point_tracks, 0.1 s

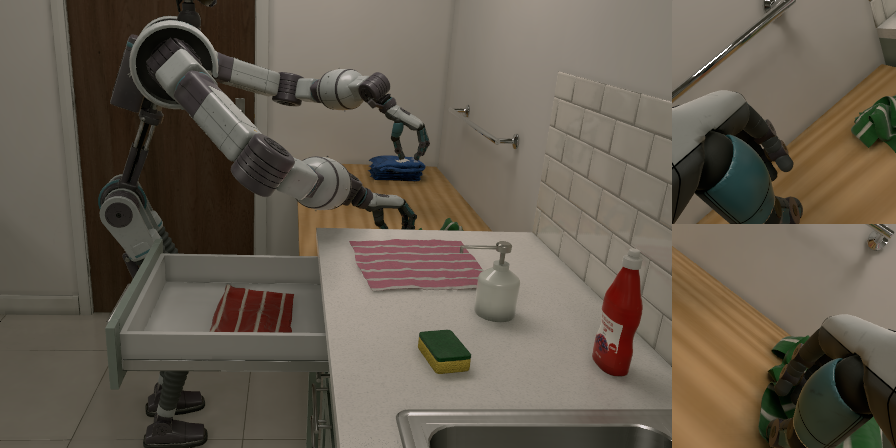R 194 24 1992, 33 84 42, 89 -42 15, 28, tips 21 35 153, 30 83 154, 6 84 154. L 249 -236 2138, 4 95 32, -99 -1 17, 30, tips 21 -33 153, 30 -83 155, 6 -83 154. Base. Camera 1503, 5 -94 -33
0: (385.4, 198.0, 1.941)
1: (389.9, 233.9, 1.988)
2: (403.2, 227.5, 1.995)
3: (0.021, 0.035, 0.153)
4: (0.030, 0.083, 0.154)
5: (0.006, 0.084, 0.154)
10: (408.1, 118.1, 2.100)
11: (401.0, 153.5, 2.142)
12: (415.8, 153.4, 2.134)
13: (0.021, -0.033, 0.153)
14: (0.030, -0.083, 0.155)
15: (0.006, -0.083, 0.154)
base: (0.000, 0.000, 0.000)

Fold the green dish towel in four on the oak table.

0: (382.6, 198.3, 1.942)
1: (386.2, 234.8, 1.987)
2: (401.1, 227.8, 1.996)
3: (0.022, 0.029, 0.154)
4: (0.030, 0.082, 0.154)
5: (0.006, 0.083, 0.154)
10: (408.3, 117.9, 2.100)
11: (401.2, 153.4, 2.142)
12: (416.1, 153.2, 2.134)
13: (0.022, -0.033, 0.153)
14: (0.030, -0.084, 0.154)
